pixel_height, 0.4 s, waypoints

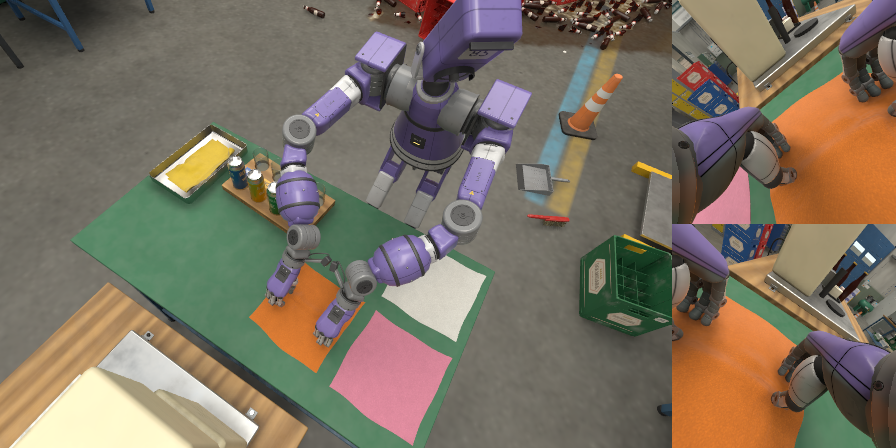R -83 1020 377, 1 100 0, -61 0 -79, 25, tips 15 26 125, 21 68 126, 4 65 125, -12 63 122. L 39 1020 281, -1 100 -1, 61 1 79, 25, tips 15 -26 124, 21 -67 126, 4 -65 125, -13 -62 122. Base. Camera 1035, 5 85 53, 100 -6 0

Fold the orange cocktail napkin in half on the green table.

R285296009501500500490t500506500i500498499m500494500r500490500 L326328009501500499491t500495500i500501499m500507500r500510500
